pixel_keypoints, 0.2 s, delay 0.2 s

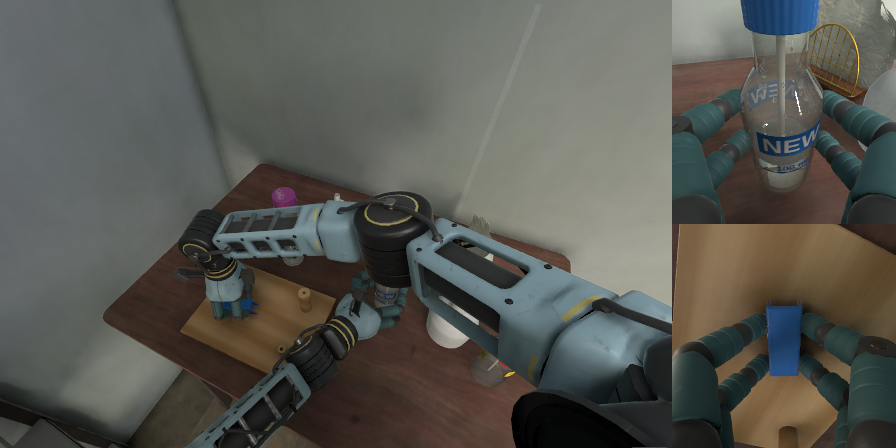R -207 170 673, 0 68 74, 0 -74 68, 19, tips 19 -17 130, 19 18 130, -19 17 131, -19 -18 131. L 105 131 656, 65 -42 63, 75 49 -45, 49, tips 18 30 130, 19 -34 131, -19 -34 131, -19 31 131. Base. Head -23 47. Camera 639, 0 -68 -73

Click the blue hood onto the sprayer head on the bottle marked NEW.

R384556463399615475401599461t500507498i500489496m500487496r500513496 L514647501561605506540582496t500466487i500552473m500552473r500450473 B500500500
